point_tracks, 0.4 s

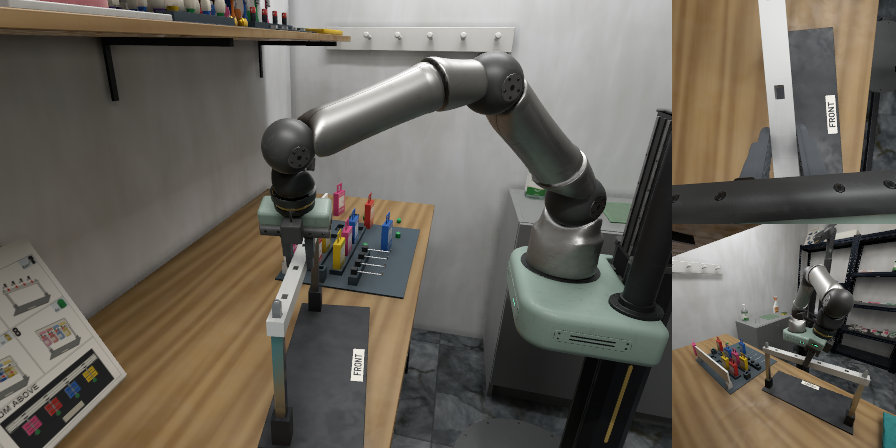R -62 63 755, 2 77 64, 100 5 -9, 24. Base. Camera 573, 1 -92 -38
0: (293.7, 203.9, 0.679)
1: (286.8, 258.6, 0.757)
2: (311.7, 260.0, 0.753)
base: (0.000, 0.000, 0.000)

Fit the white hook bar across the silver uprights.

0: (293.4, 205.0, 0.680)
1: (282.0, 259.5, 0.759)
2: (316.5, 261.2, 0.753)
